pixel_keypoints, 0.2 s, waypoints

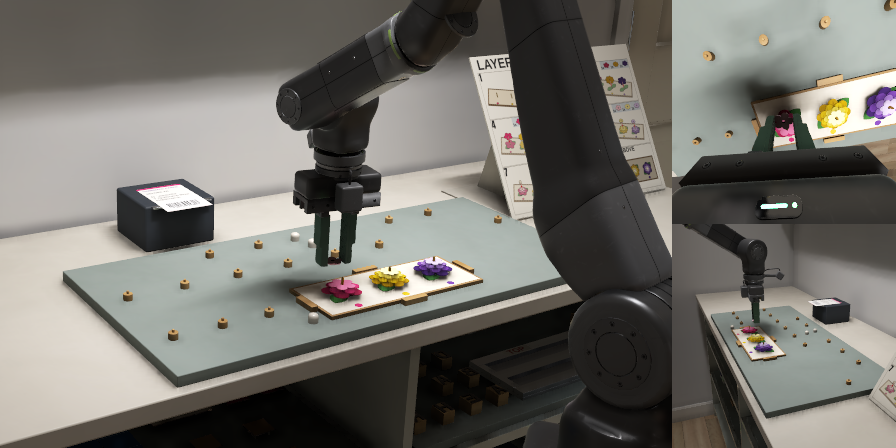R -3 43 1433, -6 94 34, 89 -11 43, 25. Base. Camera 597, 5 -94 -34

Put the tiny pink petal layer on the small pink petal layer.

R511429489492555491520552487 B500500500
